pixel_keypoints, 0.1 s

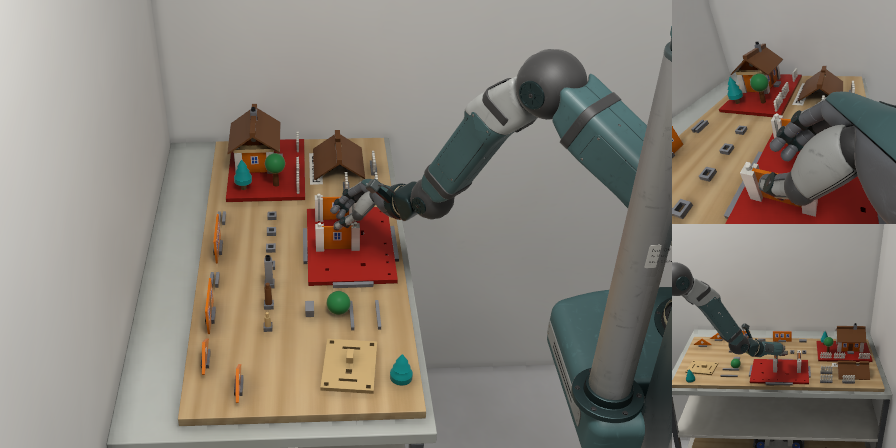R 8 -13 1729, -73 54 42, 1 -61 79, 26, tips 15 27 125, 24 67 125, 6 68 126. Base. Camera 1118, -1 -81 -59

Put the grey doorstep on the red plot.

R543432470502508470499481472t500500500i500501500m500500499
